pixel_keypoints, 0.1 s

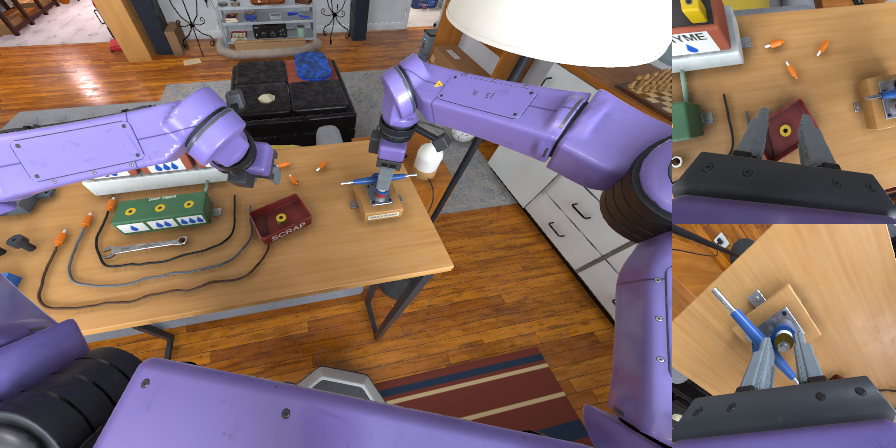R 113 -105 581, -2 57 82, -25 79 -56, 28. L -149 -102 522, 7 9 99, 99 14 -8, 40. Base. Head 10 54. Camera 514, 2 -57 -82

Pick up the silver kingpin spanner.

R566351450553411461552434460 L370398482417432487387440481 B500500500
